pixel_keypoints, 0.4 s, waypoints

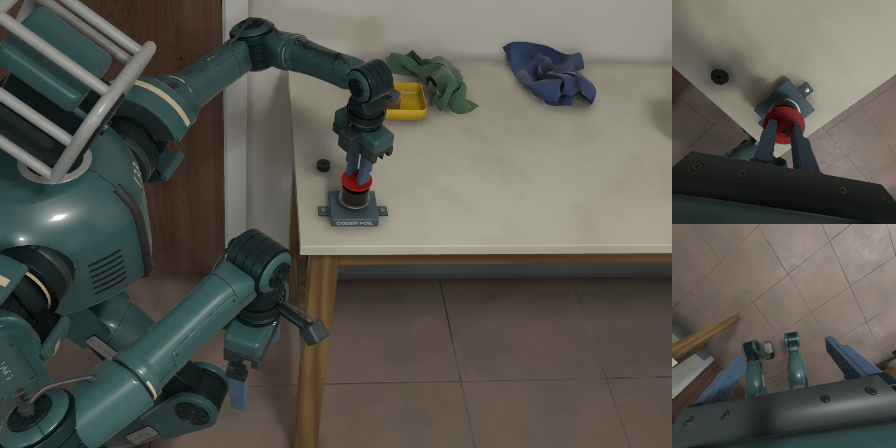R -107 190 1211, -8 70 71, -30 66 -69, 110. L 40 -94 1660, -8 70 71, 64 59 -50, 21. Base. Camera 1205, 8 -70 -71

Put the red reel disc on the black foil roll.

L526354505526437505513421504 B500500500
